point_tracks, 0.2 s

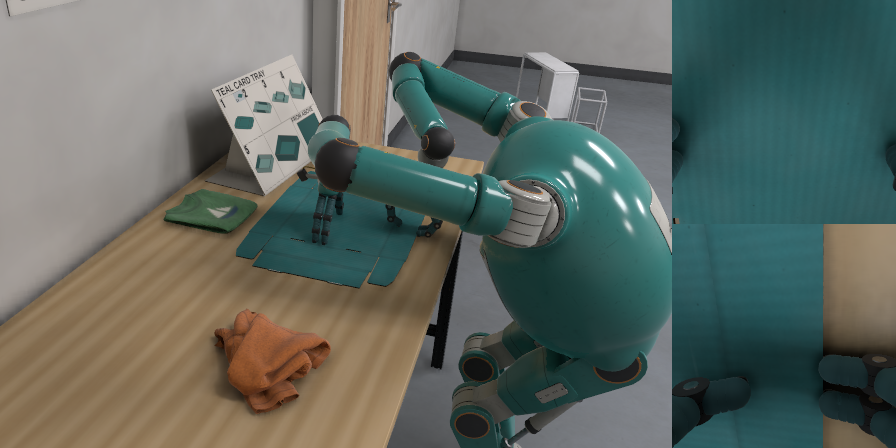R 175 13 1514, -22 81 54, 93 35 -15, 38, tips 0 -28 130, 12 28 131, -12 28 131. L -14 -2 1511, -4 87 48, 31 -45 84, 126, tips 0 75 145, 12 -74 146, -12 -74 147. Base. Camera 1548, 3 -87 -48
0: (422.0, 186.3, 1.450)
1: (396.2, 224.3, 1.519)
2: (419.0, 232.7, 1.510)
3: (0.000, -0.028, 0.130)
4: (0.012, 0.028, 0.131)
5: (-0.012, 0.028, 0.131)
10: (331.2, 176.8, 1.453)
11: (338.5, 209.1, 1.572)
12: (319.2, 236.4, 1.450)
13: (0.000, 0.075, 0.145)
14: (0.012, -0.074, 0.146)
15: (-0.012, -0.074, 0.147)
base: (0.000, 0.000, 0.000)

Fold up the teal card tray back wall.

0: (420.4, 186.0, 1.450)
1: (397.3, 224.9, 1.518)
2: (414.1, 231.3, 1.511)
4: (0.012, 0.021, 0.128)
5: (-0.012, 0.021, 0.129)
10: (331.3, 179.9, 1.456)
11: (338.6, 212.7, 1.572)
12: (320.3, 238.6, 1.457)
13: (0.000, 0.073, 0.146)
14: (0.012, -0.070, 0.148)
15: (-0.012, -0.071, 0.148)
